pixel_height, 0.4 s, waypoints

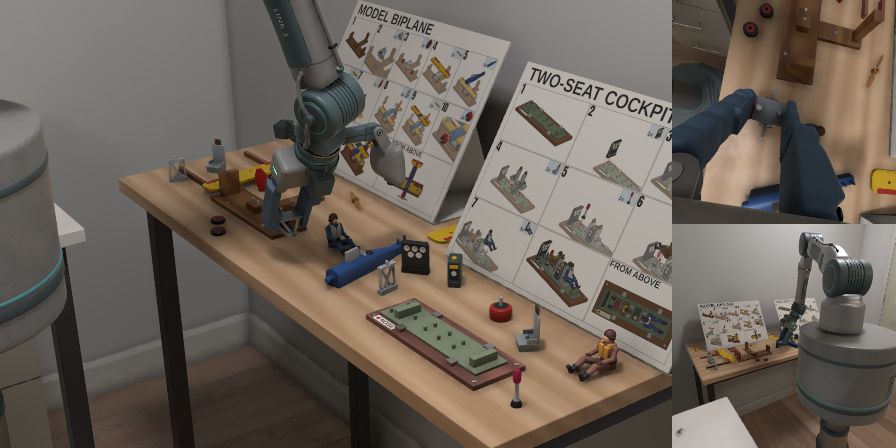R -86 663 1597, -24 85 47, 90 1 44, 36. Base. Camera 726, -2 39 92, 100 4 0

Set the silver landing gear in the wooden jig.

R280172107500494500496
